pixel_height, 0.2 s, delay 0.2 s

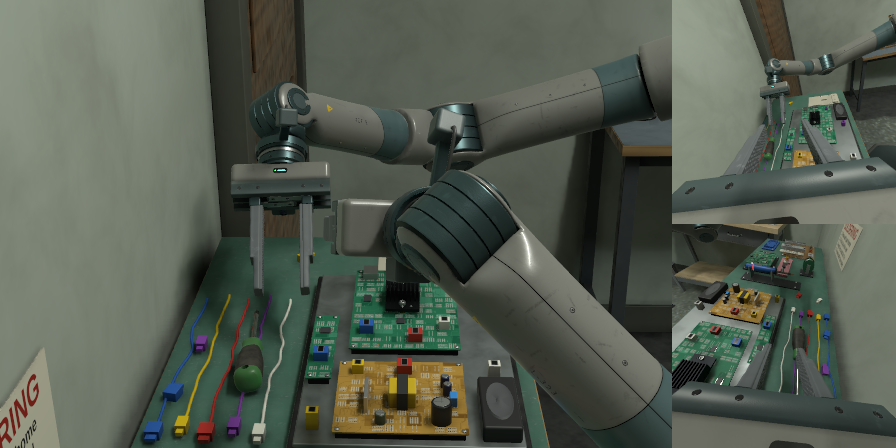R -81 548 1115, 1 63 -78, -100 1 -1, 46. L 23 389 910, -23 38 90, 97 14 19, 64. Base. Camera 629, -1 39 92, 100 2 0

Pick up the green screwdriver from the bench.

R252300064502499501500 L339209217495522488500 B500500500
